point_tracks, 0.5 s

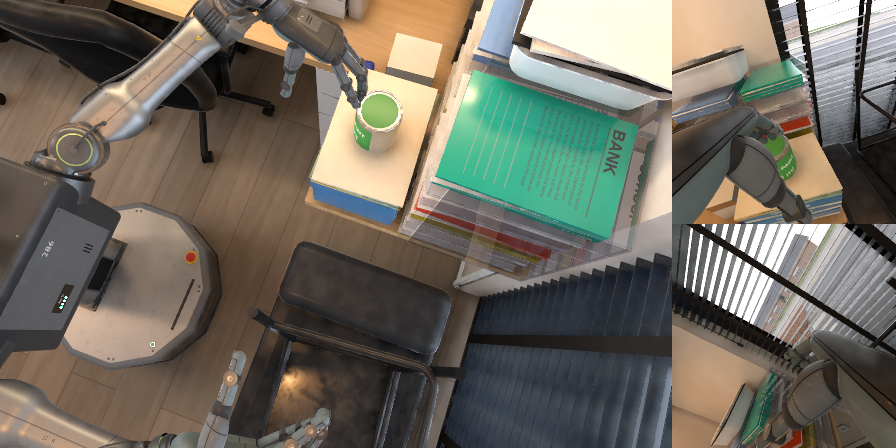R -76 223 617, 58 -81 10, 82 57 -5, 114, tips 18 -13 147, 25 124 148, 5 125 149, -15 125 145, -33 123 122. L -27 -241 869, 4 55 83, -97 -17 16, 114, tips 18 13 147, 25 -124 148, 5 -124 149, -15 -125 145, -32 -119 124. Camera 1163, 1 -23 -97
0: (222.9, 469.9, 0.605)
1: (236.6, 361.6, 0.620)
2: (318.7, 421.7, 0.614)
3: (0.018, -0.013, 0.147)
4: (0.025, 0.124, 0.148)
5: (0.005, 0.125, 0.149)
6: (-0.015, 0.125, 0.145)
7: (-0.033, 0.123, 0.122)
10: (315.2, 36.8, 0.769)
11: (285.9, 89.2, 0.880)
12: (355.5, 98.1, 0.859)
13: (0.018, 0.013, 0.147)
14: (0.025, -0.124, 0.148)
15: (0.005, -0.124, 0.149)
16: (-0.015, -0.125, 0.145)
17: (-0.032, -0.119, 0.124)

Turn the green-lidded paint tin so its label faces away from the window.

0: (223.5, 469.8, 0.605)
1: (237.2, 361.6, 0.621)
2: (319.3, 421.8, 0.614)
10: (300.8, 37.9, 0.769)
11: (273.1, 90.6, 0.879)
12: (342.6, 99.0, 0.858)
15: (0.005, -0.125, 0.149)
17: (-0.033, -0.122, 0.123)
